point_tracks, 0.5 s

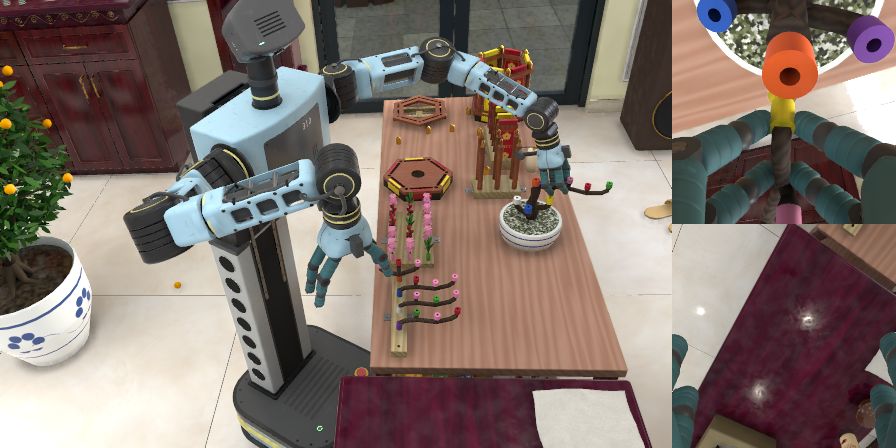R 22 92 1028, 9 76 64, 89 -36 29, 112, tips 19 -66 131, 19 66 131, -19 66 131, -19 -66 131. L 593 -96 1607, 37 80 47, 45 -60 66, 8, tips 18 11 130, 19 -13 131, -19 -11 130, -19 9 130. Base. Camera 1197, -9 -76 -64
0: (342.2, 223.8, 0.951)
1: (313.5, 292.3, 1.009)
2: (381.6, 262.8, 1.047)
3: (0.019, -0.066, 0.131)
4: (0.019, 0.066, 0.131)
5: (-0.019, 0.066, 0.131)
6: (-0.019, -0.066, 0.131)
10: (548.6, 148.1, 1.550)
11: (558.8, 183.9, 1.616)
12: (556.6, 189.9, 1.597)
13: (0.018, 0.011, 0.130)
14: (0.019, -0.013, 0.131)
15: (-0.019, -0.011, 0.130)
16: (-0.019, 0.009, 0.130)
base: (0.000, 0.000, 0.000)

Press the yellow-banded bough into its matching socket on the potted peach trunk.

0: (342.3, 223.8, 0.951)
1: (313.5, 292.3, 1.009)
2: (381.7, 262.7, 1.047)
10: (547.2, 152.8, 1.560)
11: (558.1, 188.9, 1.622)
12: (556.6, 193.1, 1.609)
13: (0.019, -0.009, 0.120)
14: (0.019, 0.018, 0.112)
15: (-0.019, 0.019, 0.112)
16: (-0.019, -0.020, 0.112)
